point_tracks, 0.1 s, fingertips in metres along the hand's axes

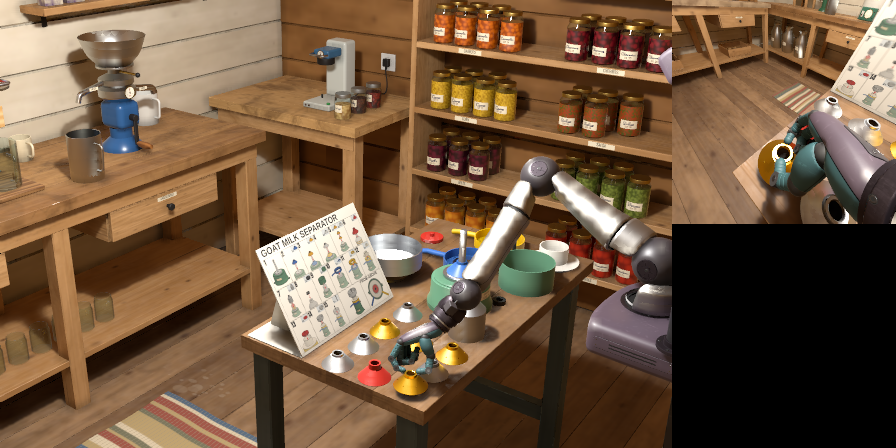R 177 363 2043, -11 99 -11, -98 -8 19, 14, tips 18 26 107, 18 65 108, 6 44 69, -10 40 61, -21 40 55. Base. Camera 1178, 0 -92 -39
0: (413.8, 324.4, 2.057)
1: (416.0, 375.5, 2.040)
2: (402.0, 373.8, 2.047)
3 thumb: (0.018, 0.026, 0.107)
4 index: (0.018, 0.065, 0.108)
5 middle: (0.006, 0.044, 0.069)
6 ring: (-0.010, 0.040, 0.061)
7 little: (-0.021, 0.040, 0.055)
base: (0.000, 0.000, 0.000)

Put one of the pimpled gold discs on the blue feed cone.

0: (420.2, 298.3, 2.060)
1: (418.1, 348.7, 2.046)
2: (409.9, 347.5, 2.050)
3 thumb: (0.018, 0.035, 0.103)
4 index: (0.020, 0.052, 0.102)
5 middle: (0.006, 0.044, 0.066)
6 ring: (-0.010, 0.040, 0.059)
7 little: (-0.021, 0.040, 0.053)
